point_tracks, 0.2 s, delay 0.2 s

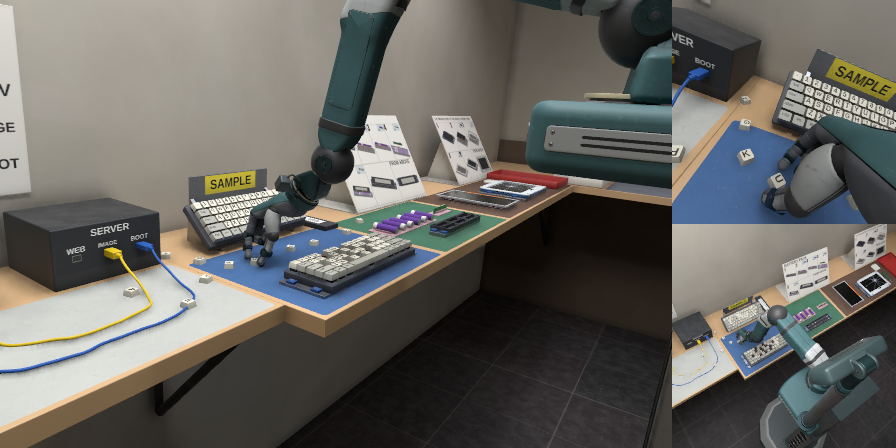R -154 60 934, -30 95 2, -66 -23 72, 16, tips 15 25 125, 15 69 126, 6 43 74. Camera 1138, 6 -97 -25
0: (273.1, 194.5, 0.931)
1: (259.2, 257.3, 0.921)
2: (249.1, 252.1, 0.947)
3: (0.015, 0.025, 0.125)
4: (0.015, 0.069, 0.126)
5: (0.006, 0.043, 0.074)

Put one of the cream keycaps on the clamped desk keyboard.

0: (299.2, 210.8, 0.945)
1: (258.0, 259.5, 0.920)
2: (253.9, 253.5, 0.953)
3: (0.015, 0.024, 0.125)
